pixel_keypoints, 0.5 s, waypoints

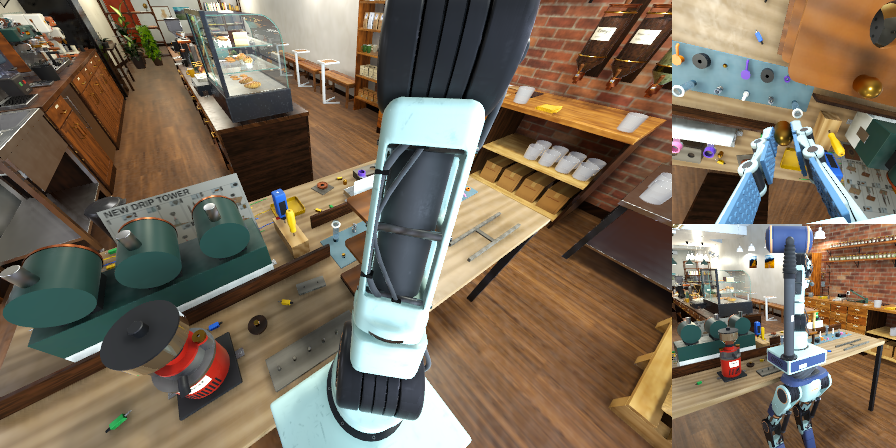R 134 -184 635, -19 61 77, -48 62 -62, 21. Base. Head -32 45. Camera 723, 0 -71 -71

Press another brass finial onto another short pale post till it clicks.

R627351245594422282593433281 B500500500
